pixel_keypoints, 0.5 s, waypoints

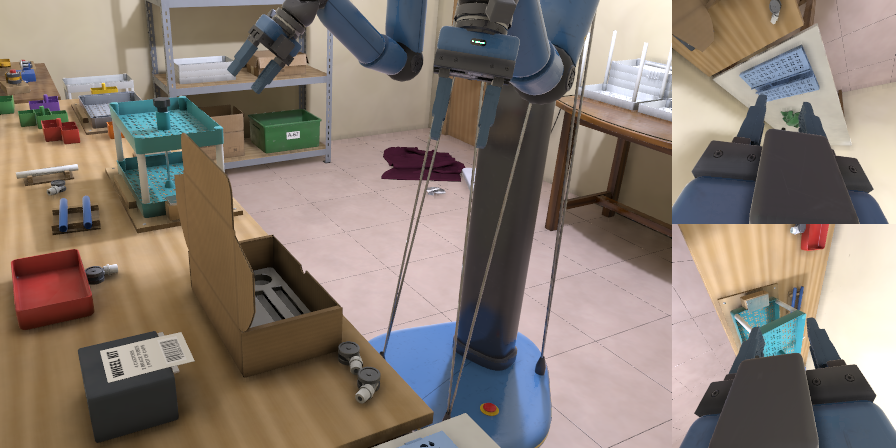R -185 -301 1317, -63 76 14, -59 -36 -72, 60. L 153 -112 792, -20 98 4, 97 20 -15, 46. Base. Camera 617, 2 -91 -42

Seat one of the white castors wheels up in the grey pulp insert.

R446211500 L641221500648370500595356500 B512499479
